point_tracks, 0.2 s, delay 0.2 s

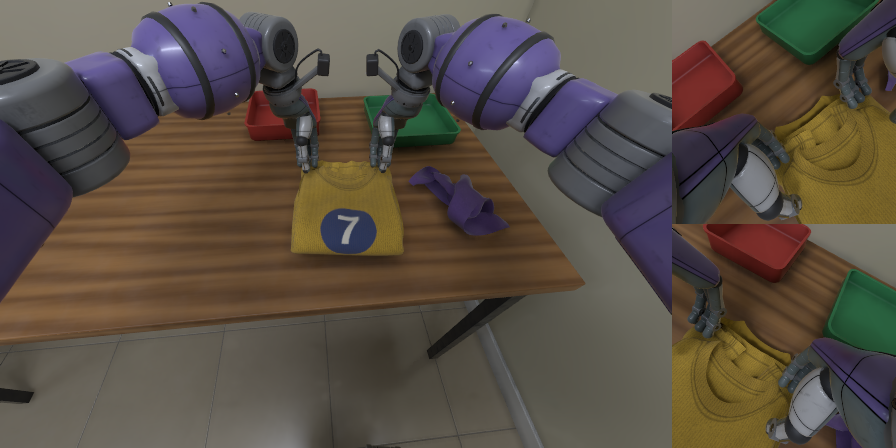R 93 -129 555, -10 92 37, -10 -38 92, 42, tips 15 19 124, 21 75 125, 4 76 125, -13 76 122. L -57 -127 550, 8 93 37, -13 38 -92, 42, tips 15 -19 124, 21 -76 126, 4 -75 125, -13 -76 122. Base. Head 0 52. Camera 436, 0 -62 -78
0: (388.6, 100.7, 0.511)
1: (382.4, 165.0, 0.526)
2: (375.0, 160.2, 0.583)
3: (0.015, 0.019, 0.124)
4: (0.021, 0.075, 0.125)
5: (0.004, 0.076, 0.125)
6: (-0.013, 0.076, 0.122)
10: (300.5, 100.4, 0.506)
11: (304.6, 165.3, 0.522)
12: (311.1, 160.5, 0.578)
13: (0.015, -0.019, 0.124)
14: (0.021, -0.076, 0.126)
15: (0.004, -0.075, 0.125)
16: (-0.013, -0.076, 0.122)
base: (0.000, 0.000, 0.000)
head: (0.000, 0.902)

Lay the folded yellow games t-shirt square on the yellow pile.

0: (388.2, 104.5, 0.514)
1: (381.8, 168.1, 0.532)
2: (375.0, 163.4, 0.584)
3: (0.015, 0.020, 0.124)
4: (0.021, 0.072, 0.125)
5: (0.004, 0.075, 0.125)
6: (-0.013, 0.074, 0.122)
10: (300.7, 103.8, 0.509)
11: (305.0, 168.1, 0.527)
12: (311.0, 163.4, 0.580)
13: (0.015, -0.020, 0.124)
14: (0.021, -0.073, 0.126)
15: (0.004, -0.073, 0.125)
16: (-0.013, -0.074, 0.122)
head: (-0.002, 0.902)
